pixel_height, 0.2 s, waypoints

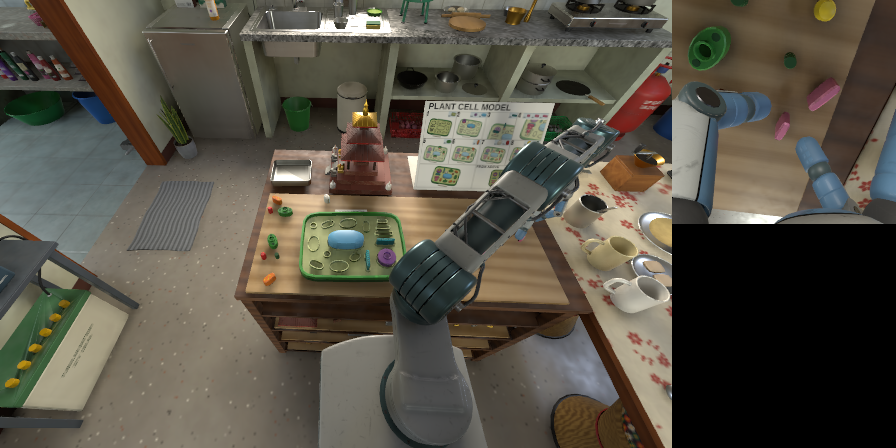R 584 644 528, 0 100 -2, 80 -1 -59, 37, tips 0 -28 158, 124 0 138, 0 28 158, -124 0 138. Base. Camera 741, 0 80 60, 100 0 0

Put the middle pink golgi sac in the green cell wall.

R534211090502504500501t500500500i500500500m500500500r500500500 B500500500
